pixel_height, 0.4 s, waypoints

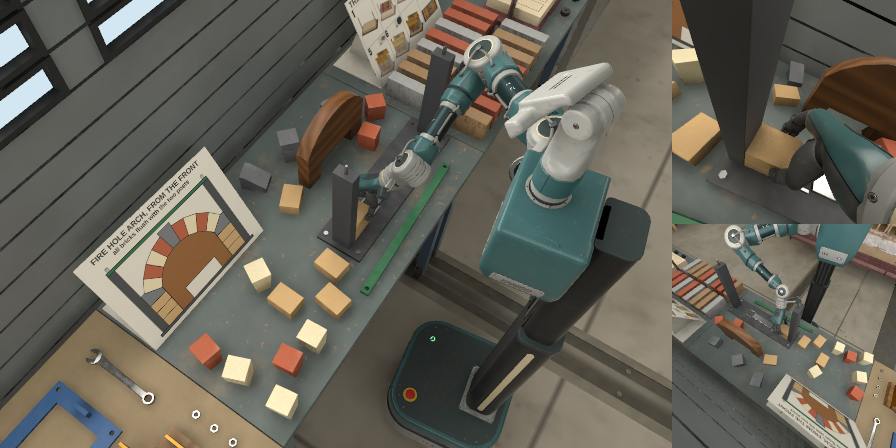R 64 1291 810, -15 95 -27, -84 2 55, 50, tips 14 14 124, 23 79 125, 6 79 125, -10 43 56, -22 42 51. Base. Camera 1369, 0 86 51, 100 -1 0

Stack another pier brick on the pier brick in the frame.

R356210078500500500488t500499500i500500500m500500500r500499500l501499501 B500500500
